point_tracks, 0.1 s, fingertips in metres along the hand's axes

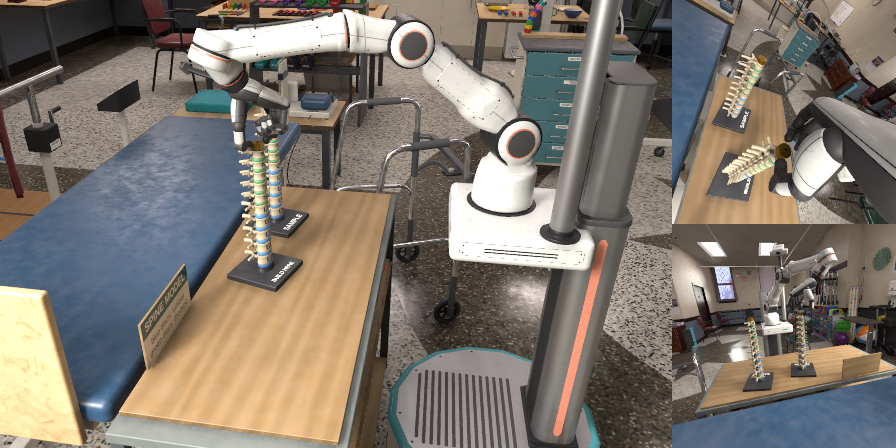R -186 -184 1462, 1 88 47, 61 -37 70, 21, tips 24 37 154, 24 96 156, 9 62 103, -14 57 89, -31 57 80. Base. Camera 903, 0 -88 -48
0: (254.7, 98.3, 1.406)
1: (252.1, 149.3, 1.448)
2: (263.9, 144.5, 1.476)
3 thumb: (0.024, 0.037, 0.154)
4 index: (0.024, 0.096, 0.156)
5 middle: (0.009, 0.062, 0.103)
6 ring: (-0.014, 0.057, 0.089)
7 little: (-0.031, 0.057, 0.080)
base: (0.000, 0.000, 0.000)

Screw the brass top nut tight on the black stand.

0: (255.0, 98.2, 1.406)
1: (253.5, 149.4, 1.447)
2: (263.3, 144.1, 1.478)
4 index: (0.024, 0.097, 0.156)
5 middle: (0.008, 0.062, 0.104)
6 ring: (-0.014, 0.058, 0.091)
7 little: (-0.031, 0.057, 0.082)
